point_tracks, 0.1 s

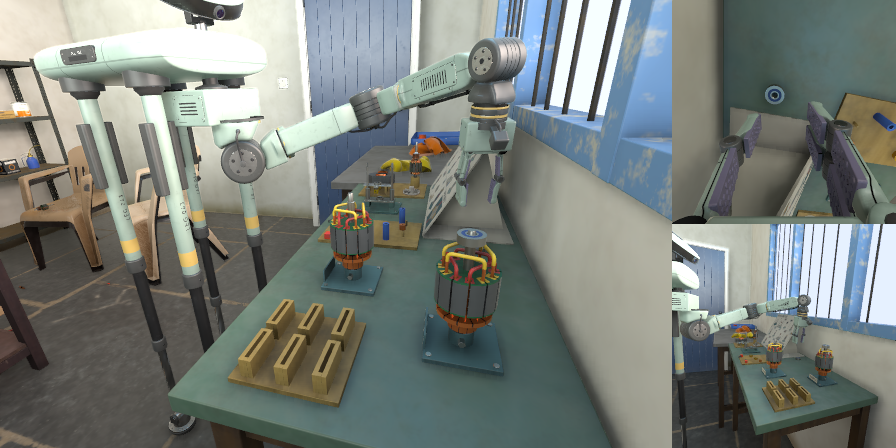R 287 -61 685, 5 89 45, -99 0 11, 48. Base. Camera 341, -5 -93 -37
0: (484.8, 133.4, 0.631)
1: (493.7, 192.9, 0.681)
2: (458.8, 193.4, 0.689)
base: (0.000, 0.000, 0.000)

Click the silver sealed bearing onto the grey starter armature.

0: (487.0, 158.6, 0.652)
1: (497.0, 215.1, 0.698)
2: (462.2, 213.7, 0.715)
